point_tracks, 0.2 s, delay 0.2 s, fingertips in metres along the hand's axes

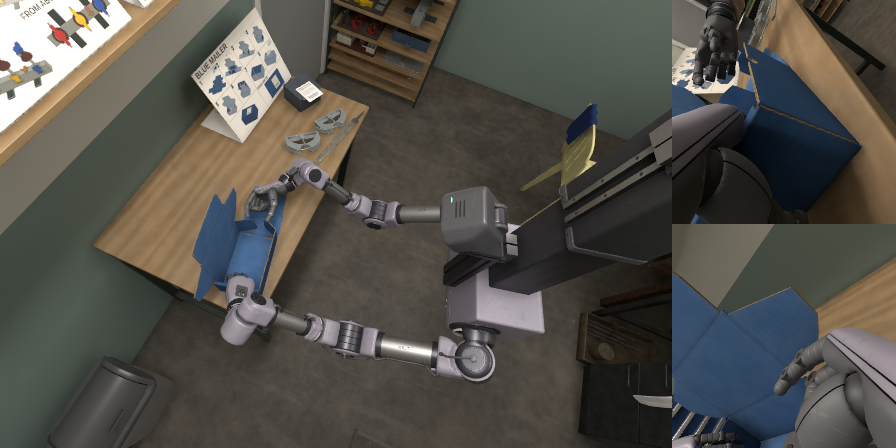R -251 -24 1088, -18 94 -30, -98 -17 7, 30, tips 15 15 124, 23 78 125, 5 44 74, -11 40 66, -27 38 59. L -307 214 1075, -47 21 85, -21 92 -34, 26, tips 15 -26 125, 22 -67 125, 5 -68 125, -13 -67 122, -32 -68 109. Base. Camera 1940, 10 -42 -90
0: (266.2, 182.0, 1.123)
1: (264.6, 216.9, 1.086)
2: (249.5, 214.2, 1.089)
3 thumb: (0.015, 0.015, 0.124)
4 index: (0.023, 0.078, 0.125)
5 middle: (0.005, 0.044, 0.074)
6 ring: (-0.011, 0.040, 0.066)
7 little: (-0.027, 0.038, 0.059)
10: (248.1, 288.6, 0.972)
11: (236.3, 297.6, 1.067)
12: (240.7, 283.3, 1.083)
13 thumb: (0.015, -0.026, 0.125)
14 index: (0.022, -0.067, 0.125)
15 middle: (0.005, -0.068, 0.125)
16 ring: (-0.013, -0.067, 0.122)
17 little: (-0.032, -0.068, 0.109)
base: (0.000, 0.000, 0.000)

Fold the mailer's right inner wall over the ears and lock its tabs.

0: (265.9, 173.8, 1.096)
1: (267.3, 211.7, 1.089)
2: (249.7, 208.3, 1.090)
3 thumb: (0.015, 0.010, 0.124)
4 index: (0.023, 0.083, 0.125)
5 middle: (0.005, 0.043, 0.074)
6 ring: (-0.011, 0.040, 0.065)
10: (248.2, 285.7, 0.975)
11: (235.1, 300.3, 1.063)
12: (241.3, 280.0, 1.089)
13 thumb: (0.015, -0.015, 0.125)
14 index: (0.023, -0.079, 0.125)
15 middle: (0.005, -0.079, 0.125)
16 ring: (-0.014, -0.079, 0.122)
17 little: (-0.035, -0.079, 0.109)
